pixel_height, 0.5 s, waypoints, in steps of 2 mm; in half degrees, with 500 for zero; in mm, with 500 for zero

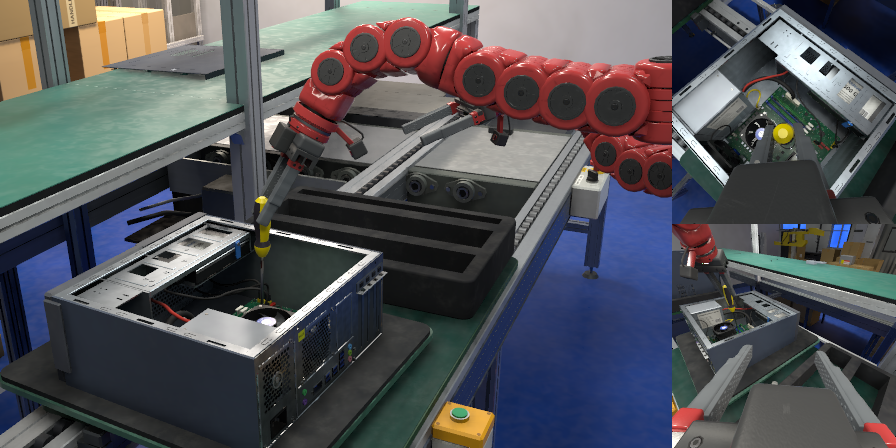R 143 391 1376, -91 32 -28, -28 4 96, 80. L -116 430 1089, -51 85 -12, -31 -5 95, 23. Camera 1518, -1 38 92, 100 1 0

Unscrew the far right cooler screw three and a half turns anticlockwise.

R417132564500500500500 L260212544498531501477
